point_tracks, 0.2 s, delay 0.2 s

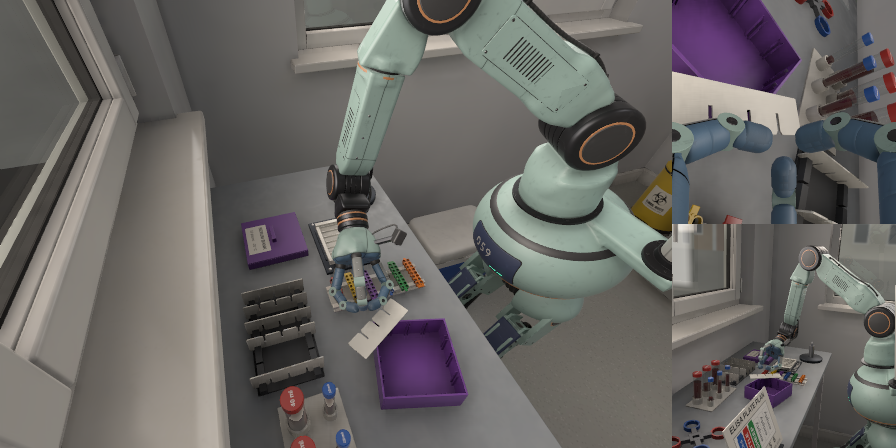R 49 154 585, 10 94 -32, -91 -5 -42, 19, tips 0 -18 133, 15 9 133, -15 8 133. Base. Camera 595, -1 -72 -69
0: (354.5, 244.6, 0.623)
1: (372.1, 309.2, 0.593)
2: (352.9, 310.6, 0.577)
3: (0.000, -0.018, 0.133)
4: (0.015, 0.009, 0.133)
5: (-0.015, 0.008, 0.133)
base: (0.000, 0.000, 0.000)

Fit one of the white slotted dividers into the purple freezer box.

0: (354.5, 244.7, 0.623)
1: (367.6, 309.6, 0.589)
2: (357.7, 310.4, 0.581)
3: (0.000, -0.002, 0.134)
4: (0.006, 0.004, 0.135)
5: (-0.007, 0.003, 0.135)
